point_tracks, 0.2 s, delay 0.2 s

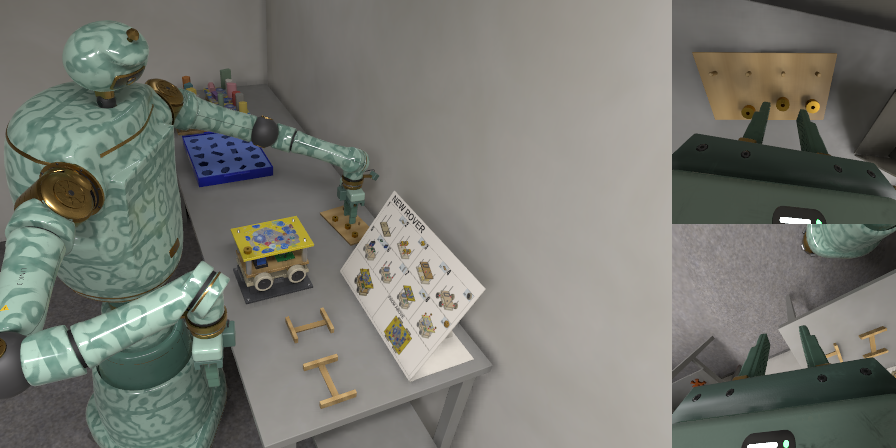R -229 273 931, -5 80 60, -15 -60 79, 42. L 46 -26 1636, -5 81 59, 33 57 -75, 38. Base. Camera 1008, 6 -80 -59
0: (206.9, 324.8, 0.859)
1: (212.7, 382.0, 0.906)
2: (214.1, 354.7, 0.955)
10: (351.3, 184.3, 1.565)
11: (351.9, 220.1, 1.614)
12: (345.7, 210.2, 1.658)
base: (0.000, 0.000, 0.000)

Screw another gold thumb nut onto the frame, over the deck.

0: (206.9, 324.8, 0.859)
1: (212.6, 382.0, 0.906)
2: (214.1, 354.7, 0.955)
10: (350.5, 187.5, 1.571)
11: (351.1, 223.1, 1.620)
12: (345.0, 213.2, 1.664)
